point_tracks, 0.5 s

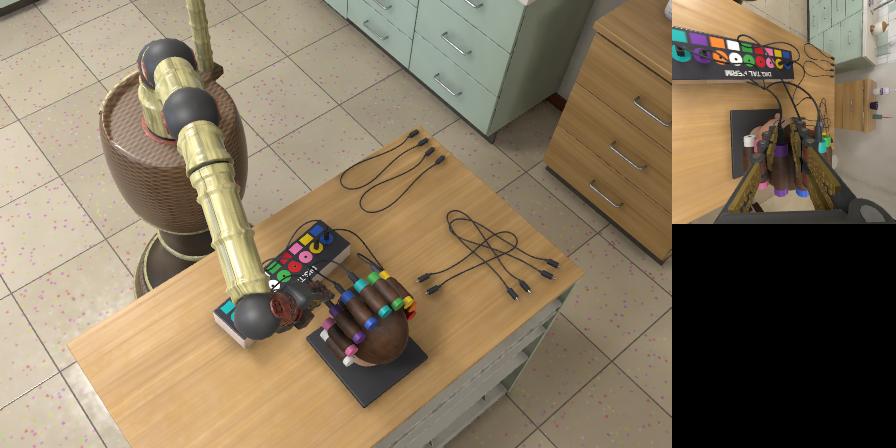R -37 154 1500, 36 -2 93, 60 -76 -25, 21. Base. Camera 2437, 2 -56 -83
0: (294.1, 303.6, 1.388)
1: (311.8, 303.5, 1.505)
2: (323.3, 289.0, 1.495)
base: (0.000, 0.000, 0.000)

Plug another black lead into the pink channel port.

0: (327.4, 240.2, 1.397)
1: (337.9, 242.1, 1.517)
2: (348.1, 226.2, 1.508)
